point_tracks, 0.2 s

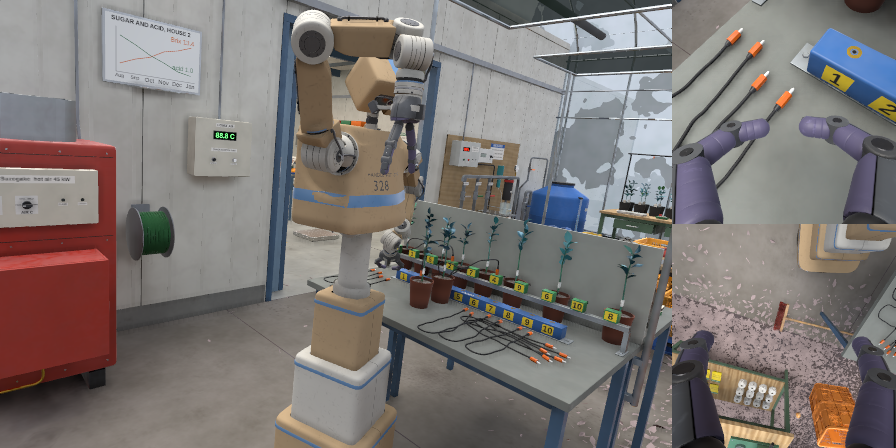R 137 -122 949, -9 98 19, 52 -11 85, 126, tips 0 -74 146, 0 74 147. L 242 205 2015, 6 58 81, 98 13 -16, 24, tips 0 21 130, 0 -20 130. Base. Camera 625, 9 -98 -18
0: (405.3, 109.5, 0.927)
1: (384.3, 166.6, 0.887)
2: (411.0, 166.3, 1.011)
3: (0.000, -0.074, 0.146)
4: (0.000, 0.074, 0.147)
10: (388.8, 254.2, 1.917)
11: (392.5, 268.4, 2.011)
12: (382.9, 267.0, 2.018)
13: (0.000, 0.021, 0.130)
14: (0.000, -0.020, 0.130)
base: (0.000, 0.000, 0.000)

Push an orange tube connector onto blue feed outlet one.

0: (405.2, 109.5, 0.927)
1: (384.2, 166.6, 0.887)
2: (410.9, 166.4, 1.011)
10: (385.9, 257.0, 1.929)
11: (391.8, 270.2, 2.023)
12: (382.3, 268.6, 2.035)
